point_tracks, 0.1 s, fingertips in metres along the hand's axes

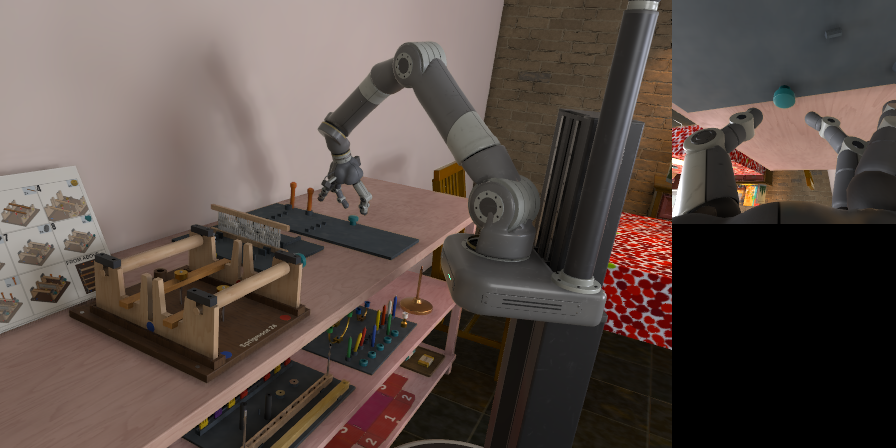R 58 -61 1750, 22 80 56, -69 -27 67, 58, tips 0 -42 176, 30 124 157, 0 40 178, -30 125 157. Base. Camera 543, 9 -95 -30
0: (345.2, 173.2, 1.683)
1: (361.5, 207.5, 1.724)
2: (344.4, 201.6, 1.776)
3 thumb: (0.000, -0.042, 0.176)
4 index: (0.030, 0.124, 0.157)
5 middle: (0.000, 0.040, 0.178)
6 ring: (-0.030, 0.125, 0.157)
base: (0.000, 0.000, 0.000)

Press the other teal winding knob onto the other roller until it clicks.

0: (345.0, 173.8, 1.683)
1: (361.3, 208.1, 1.724)
2: (344.2, 202.0, 1.776)
3 thumb: (0.000, -0.041, 0.176)
4 index: (0.030, 0.125, 0.157)
6 ring: (-0.030, 0.124, 0.157)
